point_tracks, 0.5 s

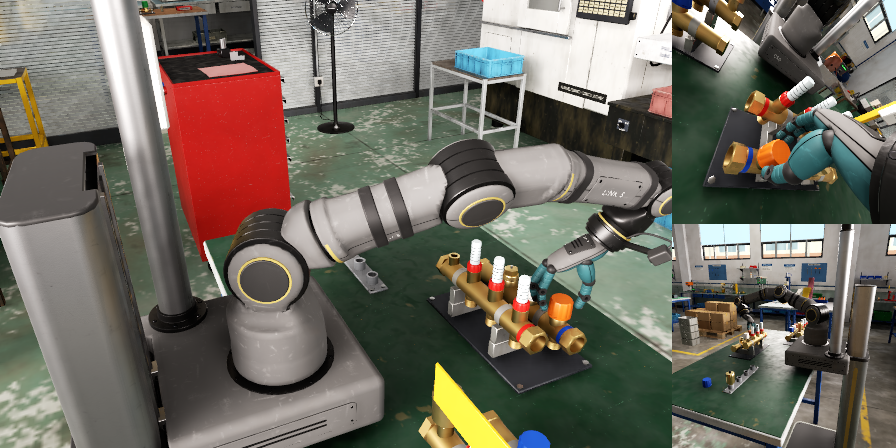R 352 122 864, 4 89 46, -99 -2 11, 41, tips 13 12 105, 20 65 106, 6 66 106. Base. Camera 620, -4 -89 -46
0: (571.7, 233.3, 0.809)
1: (579.8, 301.3, 0.860)
2: (539.3, 300.1, 0.867)
3: (0.013, 0.012, 0.105)
4: (0.020, 0.065, 0.106)
5: (0.006, 0.066, 0.106)
base: (0.000, 0.000, 0.000)

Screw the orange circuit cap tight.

0: (571.6, 233.5, 0.810)
1: (571.1, 301.2, 0.862)
2: (547.6, 300.4, 0.866)
3: (0.013, 0.015, 0.104)
4: (0.020, 0.054, 0.106)
5: (0.006, 0.057, 0.105)
